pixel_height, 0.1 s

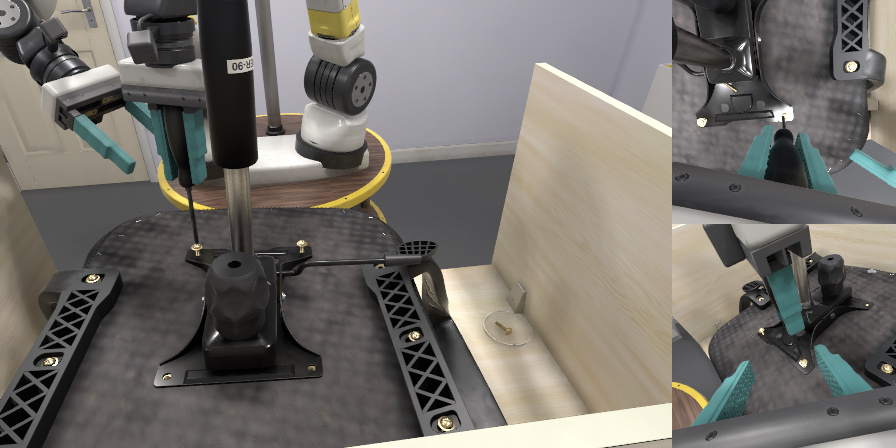R -276 277 606, 73 57 -38, -46 0 -89, 74. L -210 282 552, -5 100 -7, -98 -3 20, 27. Camera 645, -1 56 83, 100 2 0

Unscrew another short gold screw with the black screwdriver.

R148150369 L184169364498554497473
